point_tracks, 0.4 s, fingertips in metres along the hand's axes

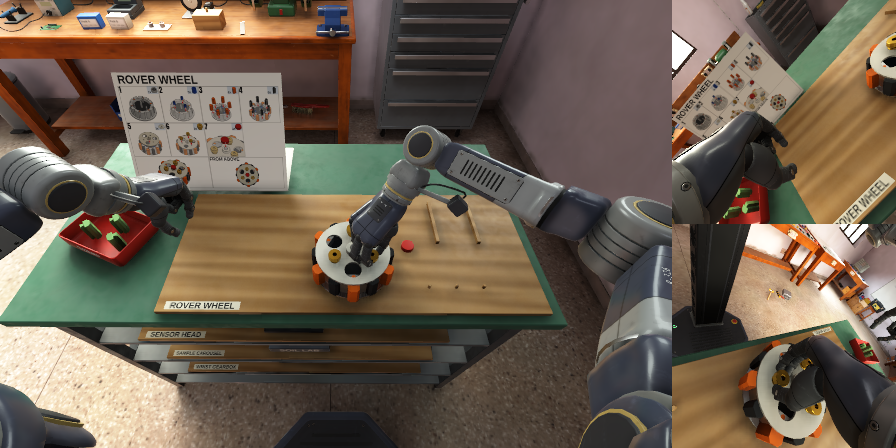R 77 63 637, 0 62 78, -79 48 -37, 19, tips 15 30 124, 23 63 125, 6 64 125, -10 40 63, -21 39 58. L -295 -5 590, 0 61 79, -27 76 -59, 17, tips 15 -25 124, 15 -69 126, 6 -43 74, -10 -40 66, -21 -39 59. Base. Head 0 52. Camera 636, 0 -61 -79
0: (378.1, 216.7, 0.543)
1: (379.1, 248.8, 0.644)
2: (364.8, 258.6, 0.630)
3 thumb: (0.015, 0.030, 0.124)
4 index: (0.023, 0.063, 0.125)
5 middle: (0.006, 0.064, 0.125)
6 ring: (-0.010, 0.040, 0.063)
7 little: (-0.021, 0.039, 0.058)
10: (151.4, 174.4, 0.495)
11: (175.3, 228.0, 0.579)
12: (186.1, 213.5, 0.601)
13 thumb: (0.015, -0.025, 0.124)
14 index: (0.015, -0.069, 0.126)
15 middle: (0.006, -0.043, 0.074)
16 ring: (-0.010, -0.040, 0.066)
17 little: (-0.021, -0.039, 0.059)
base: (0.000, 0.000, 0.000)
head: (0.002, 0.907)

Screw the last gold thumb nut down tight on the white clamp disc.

0: (378.3, 217.2, 0.541)
1: (377.7, 254.6, 0.635)
2: (366.0, 252.7, 0.638)
3 thumb: (0.017, 0.040, 0.121)
4 index: (0.023, 0.059, 0.124)
5 middle: (0.006, 0.056, 0.122)
6 ring: (-0.009, 0.040, 0.059)
7 little: (-0.021, 0.040, 0.055)
10: (151.1, 174.5, 0.495)
11: (175.0, 228.0, 0.579)
12: (185.8, 213.5, 0.601)
13 thumb: (0.014, -0.025, 0.124)
15 middle: (0.006, -0.043, 0.075)
16 ring: (-0.010, -0.041, 0.066)
17 little: (-0.021, -0.039, 0.060)
head: (0.003, 0.907)
